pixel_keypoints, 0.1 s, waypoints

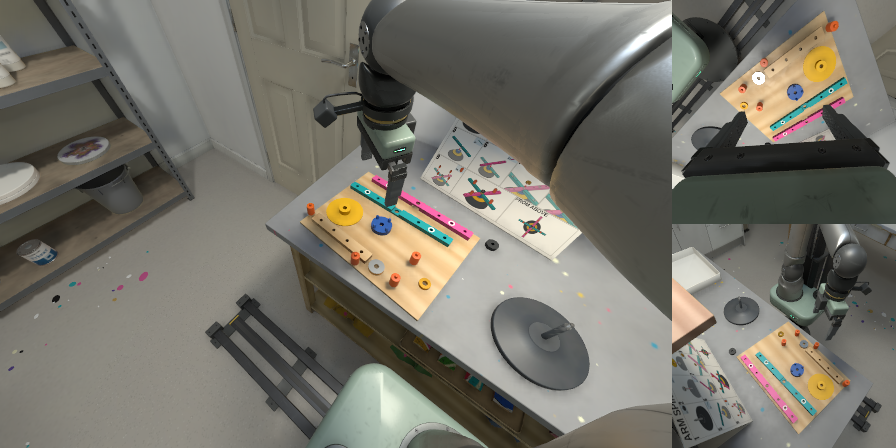R 78 -90 462, 6 53 85, -29 -80 52, 110. Base. Camera 571, 0 -62 -78

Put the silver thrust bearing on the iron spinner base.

R543376582 B500500500
